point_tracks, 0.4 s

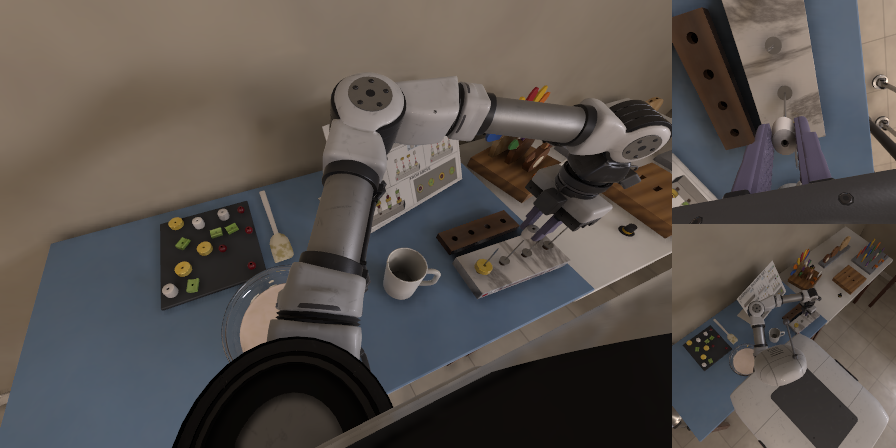R 397 11 553, -1 61 79, 33 75 -58, 20. Base. Head -22 52. Camera 606, 0 -61 -79
0: (573.9, 185.5, 0.458)
1: (525.2, 221.1, 0.565)
2: (540.0, 236.2, 0.542)
base: (0.000, 0.000, 0.000)
head: (-0.385, 0.908)

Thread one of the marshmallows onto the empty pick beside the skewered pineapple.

0: (569.5, 191.3, 0.470)
1: (522.9, 225.4, 0.576)
2: (536.6, 239.6, 0.554)
